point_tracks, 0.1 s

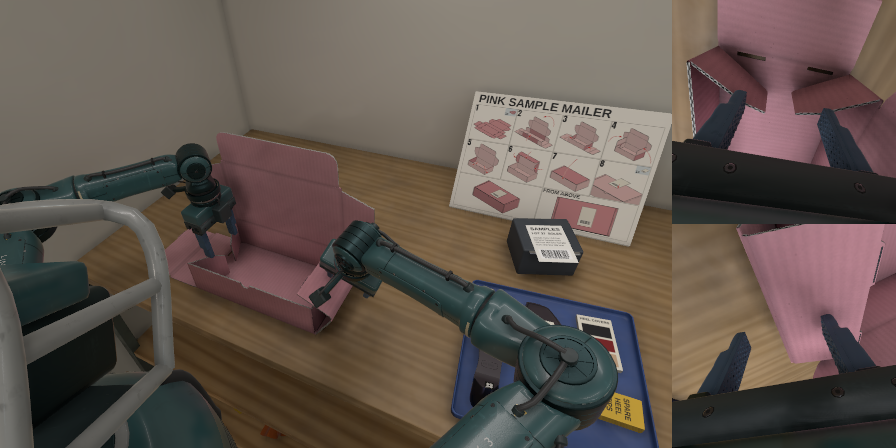R 27 113 799, -3 39 92, -86 -47 17, 71. L -263 38 929, 7 75 65, 46 -61 65, 72. Base. Camera 695, -6 -76 -64
0: (353.1, 262.6, 0.688)
1: (368.9, 292.3, 0.791)
2: (328.9, 269.3, 0.807)
10: (205.3, 197.9, 0.850)
11: (232.5, 227.3, 0.958)
12: (206.7, 252.7, 0.899)
base: (0.000, 0.000, 0.000)

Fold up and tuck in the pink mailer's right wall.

0: (342.4, 256.8, 0.705)
1: (359.6, 286.6, 0.806)
2: (322.4, 266.0, 0.823)
10: (206.5, 199.0, 0.857)
11: (233.1, 229.2, 0.964)
12: (207.1, 254.0, 0.903)
